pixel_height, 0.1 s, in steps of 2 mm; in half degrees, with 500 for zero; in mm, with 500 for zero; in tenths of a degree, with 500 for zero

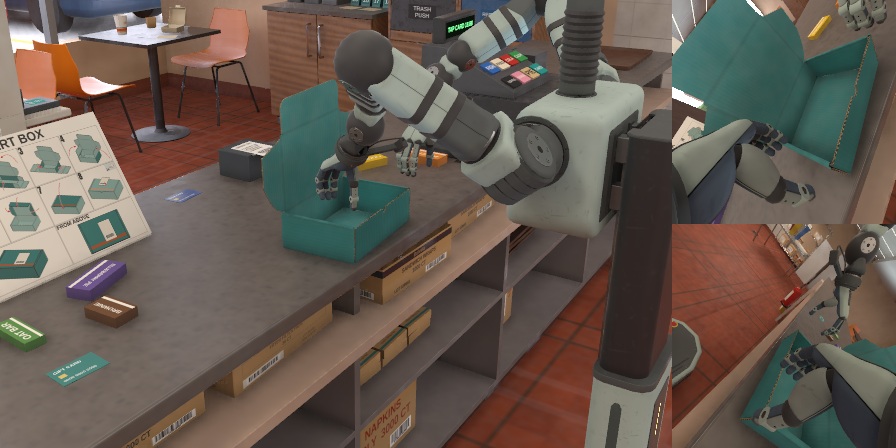R 179 572 1658, 3 100 0, -59 1 -80, 62, tips 12 2 104, 17 76 105, 3 76 105, -11 76 102. L 4 569 1461, 0 100 0, 55 0 -83, 61, tips 13 -2 104, 17 -76 105, 4 -76 105, -11 -76 102. Base. Camera 1654, -1 39 92, 100 2 0

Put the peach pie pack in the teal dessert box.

R419166541500500500501t500500500i500500500m500500500r500500500 L340199542500500500499t500500500i500500500m500500500r500500500 B498496500
